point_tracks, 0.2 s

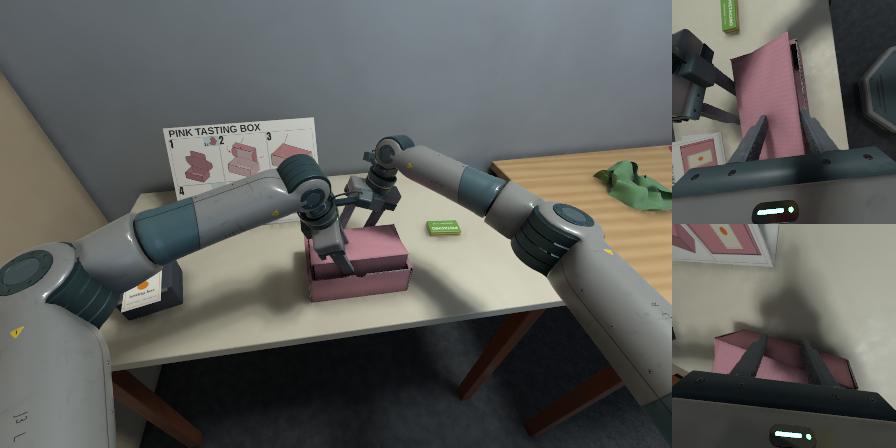R 40 27 817, -35 72 60, 92 17 34, 60. L 20 68 674, 27 51 82, 14 82 -56, 61. Base. Camera 624, -1 -74 -68
0: (368.1, 199.2, 0.746)
1: (336.2, 230.7, 0.804)
2: (362.8, 235.3, 0.831)
10: (328.2, 226.9, 0.576)
11: (346.6, 269.7, 0.652)
12: (341.1, 238.2, 0.696)
base: (0.000, 0.000, 0.000)

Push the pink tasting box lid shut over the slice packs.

0: (368.1, 199.1, 0.746)
1: (336.2, 230.6, 0.804)
2: (362.8, 235.2, 0.831)
10: (328.1, 227.2, 0.580)
11: (346.5, 270.0, 0.654)
12: (341.0, 239.2, 0.699)
